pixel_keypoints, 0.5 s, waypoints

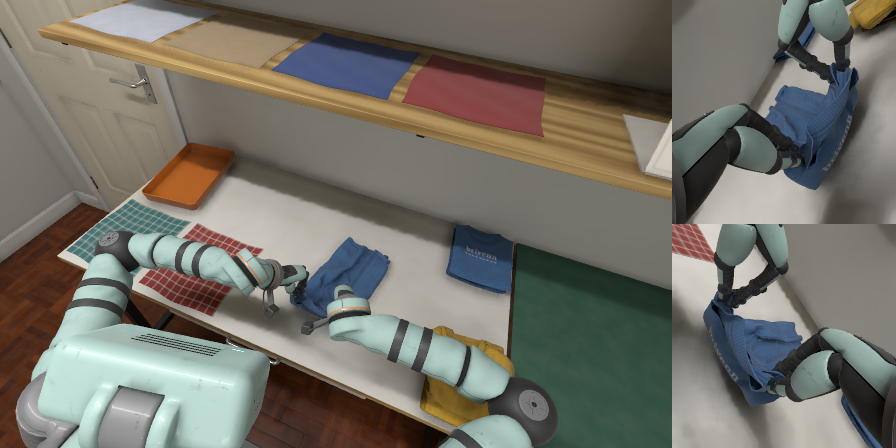R 10 202 797, -4 62 78, 6 -78 63, 1, tips 13 29 105, 18 43 106, 4 43 105. L -92 163 826, 0 64 77, -76 50 -42, 0, tips 14 -32 106, 18 -43 106, 4 -42 105. Base. Camera 1641, 5 -67 -74

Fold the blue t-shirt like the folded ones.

R512574504508618507508609501t507543473i497472483m501486491 L461542506462587506469580505t505457472i495529482m500513492
